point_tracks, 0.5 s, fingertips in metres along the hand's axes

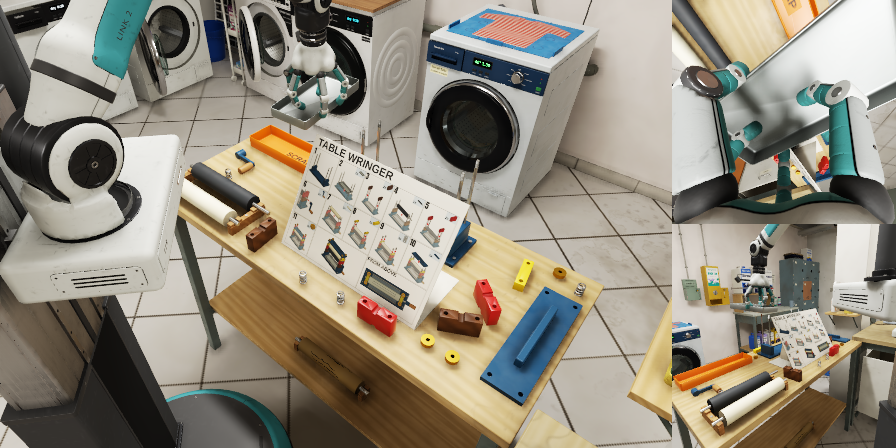R -52 -305 1174, -1 69 73, 83 41 -38, 109, tips 0 -71 146, 36 -12 144, 34 48 147, -34 47 147, -36 -12 144. Base. Camera 879, -1 -75 -67
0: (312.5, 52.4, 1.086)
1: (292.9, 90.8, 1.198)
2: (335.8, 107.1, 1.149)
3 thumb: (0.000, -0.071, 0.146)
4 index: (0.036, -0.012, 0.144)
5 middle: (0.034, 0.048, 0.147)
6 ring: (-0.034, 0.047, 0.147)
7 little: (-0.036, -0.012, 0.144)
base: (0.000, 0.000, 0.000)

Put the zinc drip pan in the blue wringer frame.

0: (374.8, 63.3, 1.027)
1: (364.1, 93.9, 1.155)
2: (376.9, 124.3, 1.086)
3 thumb: (0.000, -0.051, 0.146)
4 index: (0.035, -0.012, 0.144)
5 middle: (0.032, 0.030, 0.145)
6 ring: (-0.032, 0.029, 0.145)
7 little: (-0.035, -0.012, 0.144)
